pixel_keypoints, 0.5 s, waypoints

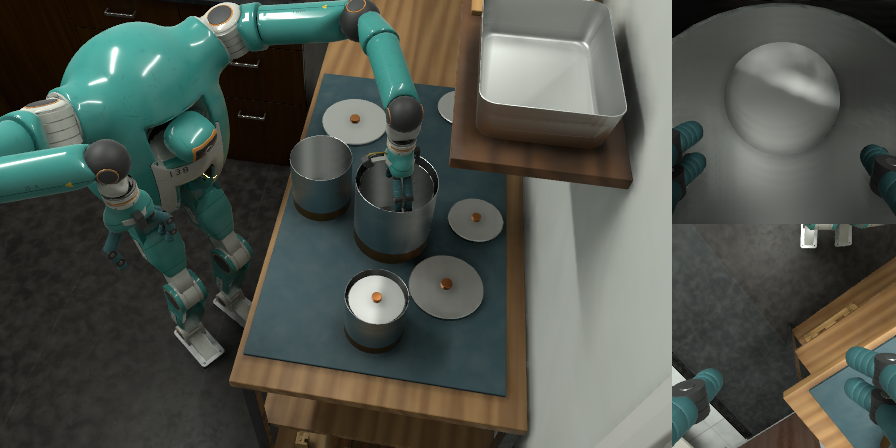R -365 45 1151, 0 61 79, 69 -57 45, 82, tips 0 -50 146, 12 49 147, -12 49 147. L 135 -73 1374, 0 60 80, -17 -78 60, 106, tips 0 61 147, 12 -62 148, -12 -62 147. Base. Camera 2051, 0 -61 -79

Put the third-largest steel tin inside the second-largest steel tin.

R291474500285559499331510501t500499500i500500500m500500500 L564367464553393469567459464t500503499i500500500m500499499
